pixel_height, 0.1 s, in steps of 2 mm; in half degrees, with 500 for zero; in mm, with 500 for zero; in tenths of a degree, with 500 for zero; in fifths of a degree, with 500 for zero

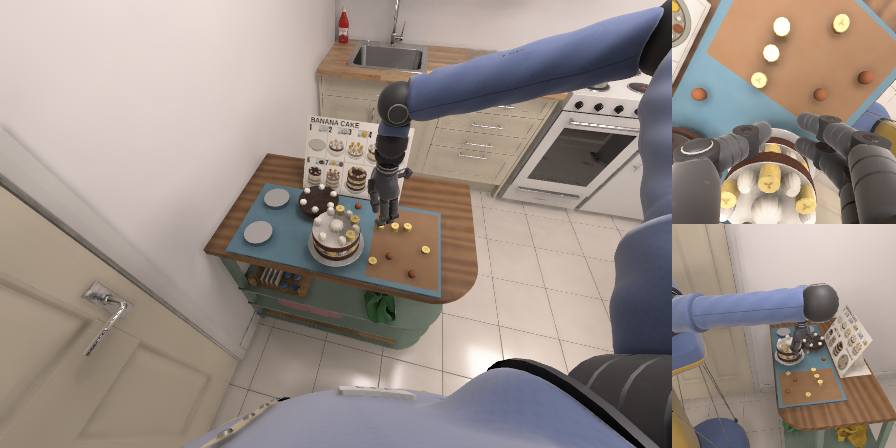R 137 640 555, 1 100 0, 32 -1 -95, 26, tips 0 -25 177, 15 23 178, -15 24 178. Base. Head -8 51. Camera 1635, 0 78 62, 100 0 0

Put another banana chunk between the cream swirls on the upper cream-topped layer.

R384213485501517500501t500501500i500500500m500500500
